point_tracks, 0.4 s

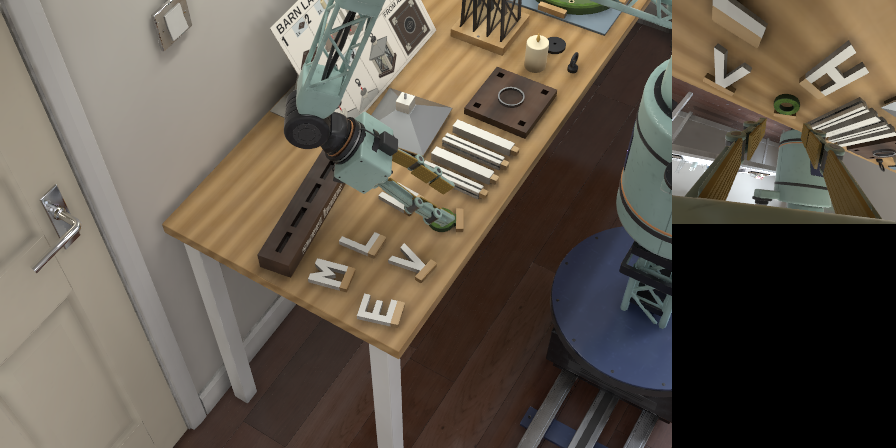R 208 -48 1893, 77 43 47, 7 -79 60, 71. Base. Camera 2334, -7 -61 -79
0: (395.0, 171.6, 1.836)
1: (439.4, 217.0, 1.865)
2: (439.6, 181.5, 1.920)
base: (0.000, 0.000, 0.000)

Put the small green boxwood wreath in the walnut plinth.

0: (394.7, 183.4, 1.863)
1: (438.4, 228.1, 1.893)
2: (438.6, 192.7, 1.948)
